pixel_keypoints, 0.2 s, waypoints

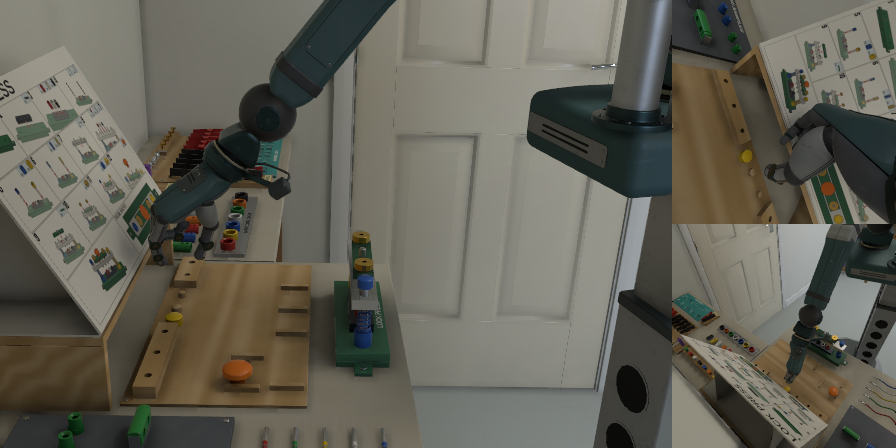R -216 43 1077, -15 79 59, -90 14 -42, 23, tips 15 20 124, 15 73 125, 6 43 74. Base. Camera 558, 3 -93 -37

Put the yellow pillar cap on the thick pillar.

R342474514352571513325579515t500504500i500497500m500500501 B500500500
